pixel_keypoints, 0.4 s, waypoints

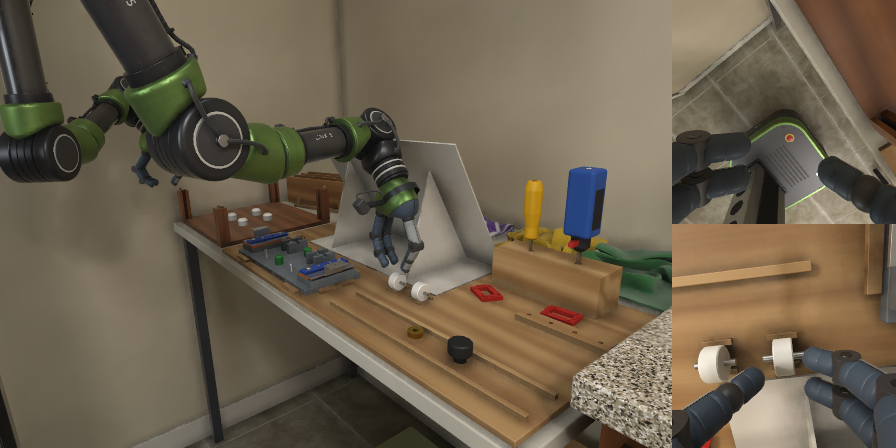R 112 67 830, 5 96 28, -56 -20 81, 26, tips 0 -22 145, 12 21 147, -12 21 147. L -441 -98 1164, 5 96 27, 99 -1 -12, 40, tips 0 29 129, 12 -28 131, -12 -28 131. Base. Camera 366, -5 -96 -28

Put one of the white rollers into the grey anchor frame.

R559477508567575510552566504t500500500i500500500m500500500 L322371500339441500320442500t500500500i500500500m500500500 B500500500
